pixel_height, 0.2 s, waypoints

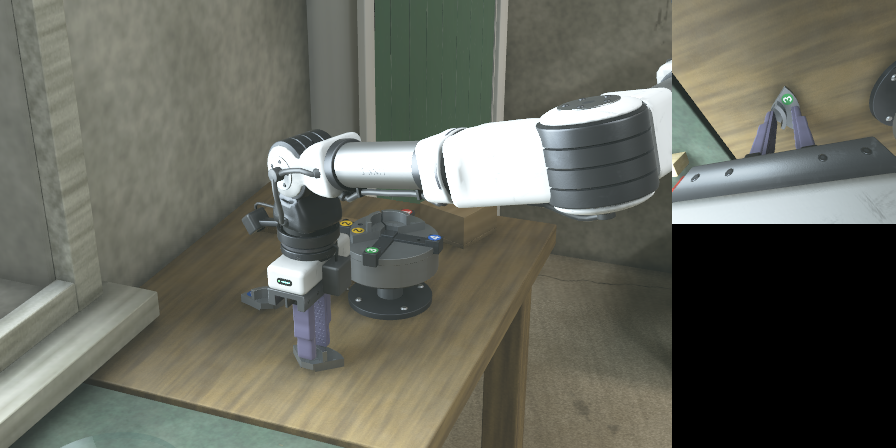R -45 657 1072, 0 100 0, 47 0 88, 22. Base. Camera 687, -1 43 90, 100 3 0

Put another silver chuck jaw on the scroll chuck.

R313345024500500499500 B500500500
